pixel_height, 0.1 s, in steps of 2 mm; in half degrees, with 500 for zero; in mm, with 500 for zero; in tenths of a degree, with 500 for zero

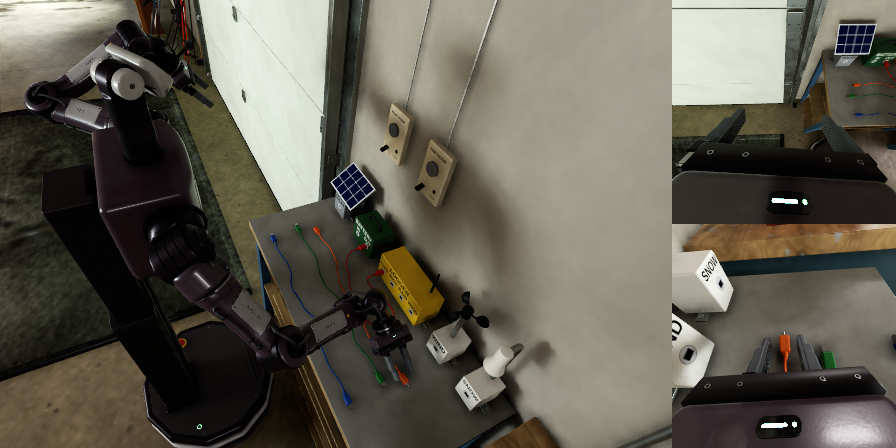R 262 1042 431, 40 57 -72, -87 0 -49, 36. L -393 676 1217, 58 77 25, 35 4 -94, 110. Base. Camera 1909, 5 73 69, 100 -7 0

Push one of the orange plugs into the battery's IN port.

R402374429500500500500 L206093616 B500500500
